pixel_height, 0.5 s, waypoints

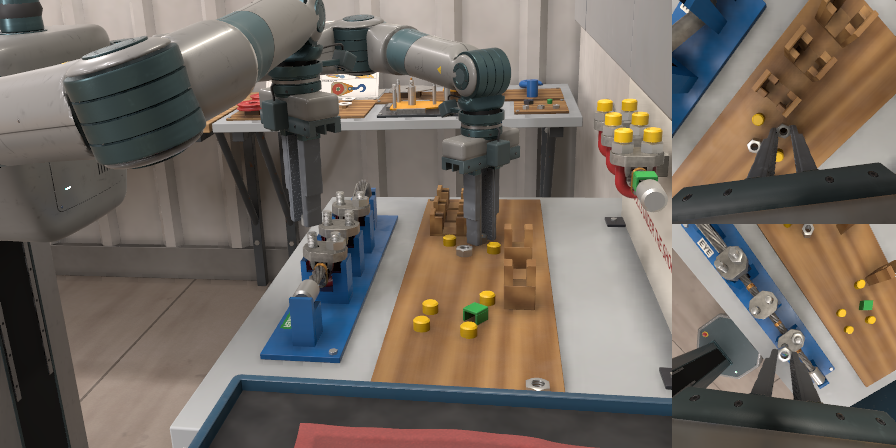R -60 321 983, 0 100 0, 55 0 -84, 23. L 209 432 1164, 0 100 0, 79 0 61, 23. Camera 447, -2 33 95, 100 6 0

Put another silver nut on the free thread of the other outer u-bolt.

R305213126500500500477 L469191083500511500477
